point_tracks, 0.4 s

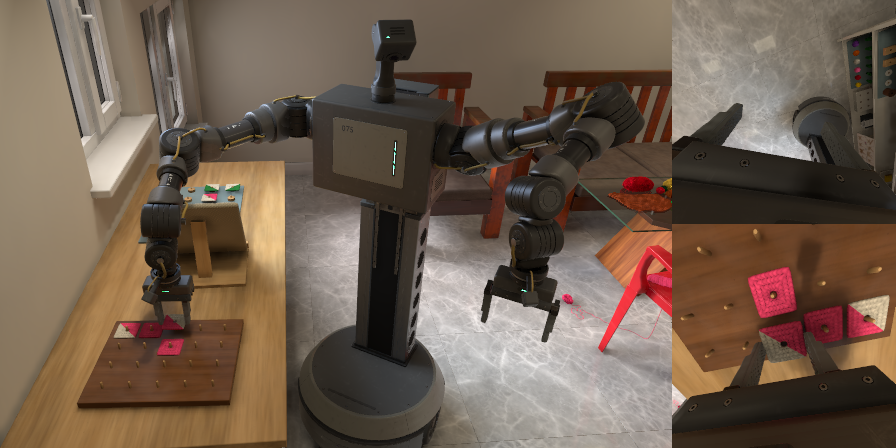R -409 240 1324, -1 86 51, -100 0 -4, 55. L 364 206 1068, -1 86 51, -88 -25 40, 110. Base. Camera 947, 1 -86 -51
0: (166.4, 279.4, 1.263)
1: (188.3, 317.5, 1.326)
2: (158.5, 317.9, 1.323)
10: (525.3, 276.6, 1.006)
11: (482.0, 314.0, 1.093)
12: (547.0, 334.7, 1.042)
base: (0.000, 0.000, 0.000)

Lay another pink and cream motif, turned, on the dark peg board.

0: (167.5, 284.1, 1.272)
1: (186.3, 321.8, 1.334)
2: (162.6, 322.0, 1.332)
10: (525.4, 276.6, 1.006)
11: (482.0, 314.0, 1.093)
12: (547.0, 334.7, 1.042)
